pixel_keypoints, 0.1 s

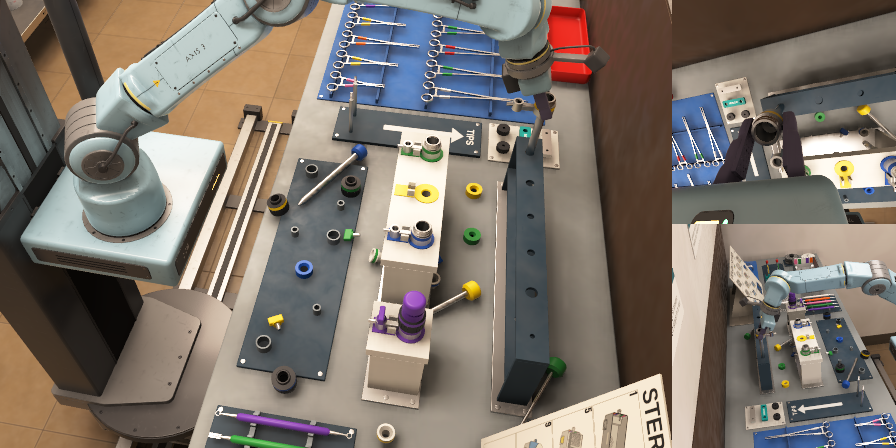R 326 -178 1015, 44 62 65, -17 77 -62, 31. Base. Camera 917, 0 -63 -77

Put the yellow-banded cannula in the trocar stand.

R685220479704309471705321490 B500500500
